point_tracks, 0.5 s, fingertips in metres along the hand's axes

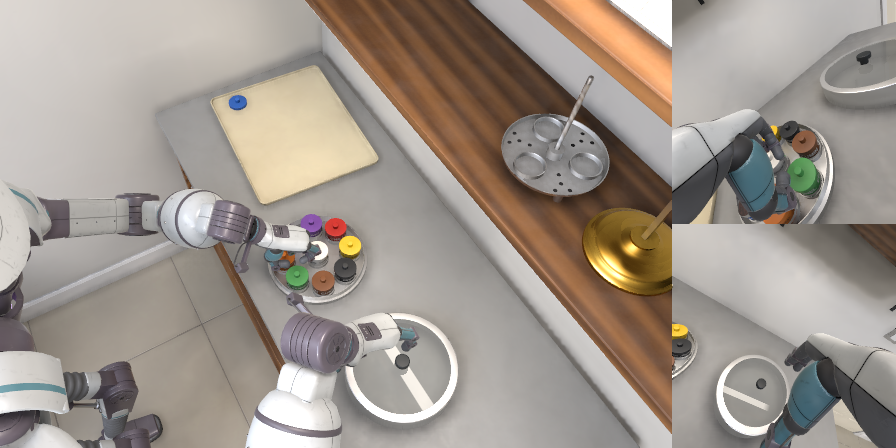R 66 249 1126, 0 54 84, 92 -34 21, 119, tips 21 -14 152, 30 130 154, 6 130 155. L -100 97 1448, 7 52 85, -96 27 -8, 11, tips 24 -34 131, 26 -77 134, 9 -55 81. Base. Camera 1353, 0 -54 -84
0: (372.0, 327.0, 1.025)
1: (336.2, 365.1, 1.111)
2: (400.8, 337.6, 1.141)
3 thumb: (0.021, -0.014, 0.152)
4 index: (0.030, 0.130, 0.154)
5 middle: (0.006, 0.130, 0.155)
10: (288.0, 237.9, 1.346)
11: (288.8, 263.6, 1.447)
12: (300.9, 260.1, 1.450)
13 thumb: (0.024, -0.034, 0.131)
14 index: (0.026, -0.077, 0.134)
15 middle: (0.009, -0.055, 0.081)
base: (0.000, 0.000, 0.000)

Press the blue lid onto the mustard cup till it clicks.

0: (371.9, 326.7, 1.026)
1: (336.1, 364.9, 1.112)
2: (400.8, 337.4, 1.141)
10: (271.7, 184.2, 1.400)
11: (272.2, 213.5, 1.499)
12: (285.7, 207.8, 1.506)
13 thumb: (0.024, -0.031, 0.133)
14 index: (0.025, -0.085, 0.135)
15 middle: (0.009, -0.054, 0.093)
